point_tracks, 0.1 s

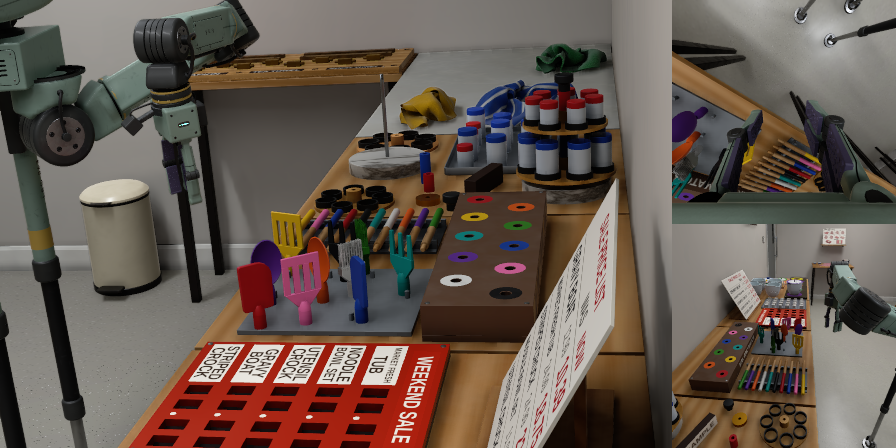R -241 -60 1823, 11 90 42, -43 -34 84, 54. Base. Camera 655, -8 -95 -31
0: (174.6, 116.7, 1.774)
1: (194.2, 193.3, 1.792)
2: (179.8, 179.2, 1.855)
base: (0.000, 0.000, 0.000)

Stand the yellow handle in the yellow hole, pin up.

0: (203.1, 127.5, 1.810)
1: (222.5, 196.7, 1.853)
2: (208.9, 189.9, 1.881)
